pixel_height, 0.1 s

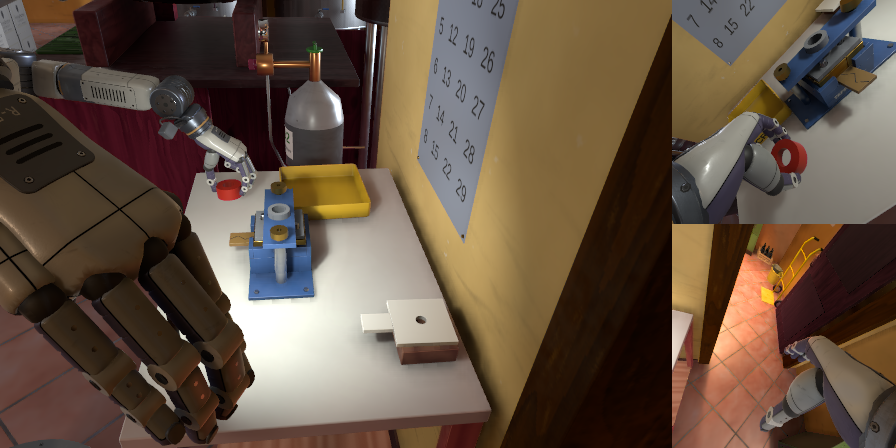R -102 200 177, 0 100 0, 92 0 -38, 96, tips 15 -12 123, 21 106 124, 4 106 125, -13 107 122, -28 104 102. L -221 527 917, -2 100 2, -100 -2 3, 47, tips 15 -13 124, 24 -75 125, 6 -75 125, -10 -43 56, -22 -42 51. Base. Camera 598, 2 56 83, 100 -3 0

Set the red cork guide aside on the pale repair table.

R138340399 L227197035501493501485t502474495i498513497m500511497r500500500l500500500 B500500500
